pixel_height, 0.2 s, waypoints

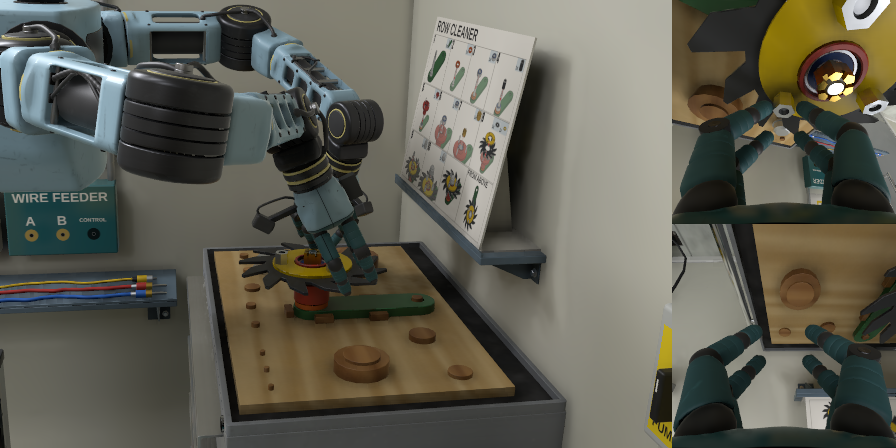R 35 385 1025, 42 91 8, -19 0 98, 42, tips 19 -29 131, 19 29 131, -19 28 131, -19 -29 131. L -14 430 1314, -23 92 31, -80 0 -60, 23, tips 19 20 131, 19 -19 131, -19 -19 131, -19 19 131. Base. Camera 563, 1 30 95, 100 -4 0

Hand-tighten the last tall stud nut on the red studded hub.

R351270178500500500499t500501500i500500500m500500500r500500500 L314235132499433499499t500500500i500500500m500501499r500500499
